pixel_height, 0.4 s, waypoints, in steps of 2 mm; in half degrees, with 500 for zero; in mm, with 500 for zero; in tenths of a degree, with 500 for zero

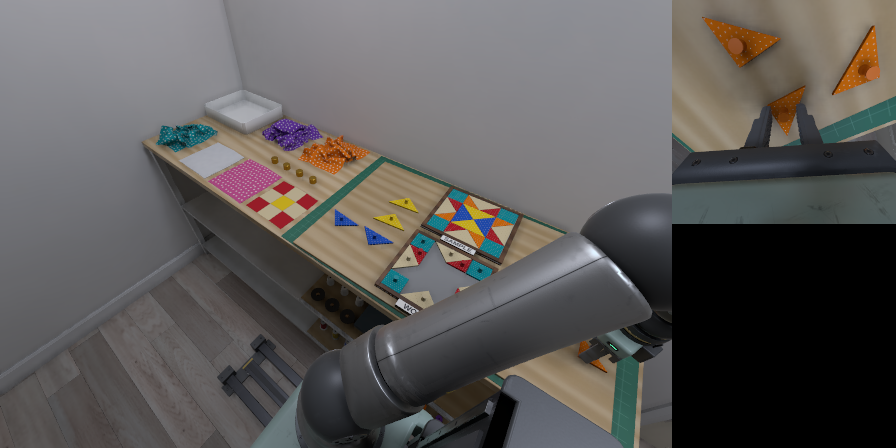R 556 635 221, 0 100 0, 89 0 46, 30. Base. Camera 1486, 0 72 69, 100 0 0

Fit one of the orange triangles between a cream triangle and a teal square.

R592352425500500500470 B500500500
